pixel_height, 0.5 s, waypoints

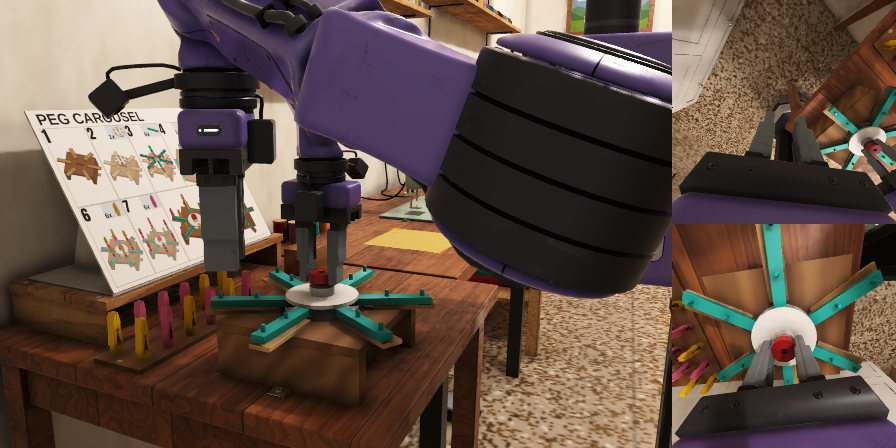R -20 223 745, 0 100 0, 92 0 -39, 31. L -98 128 495, 0 100 0, -2 0 100, 28. Base. Camera 346, 0 21 98, 100 1 0

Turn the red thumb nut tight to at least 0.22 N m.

R321273121499638499470 L224250218500500500500 B500500500
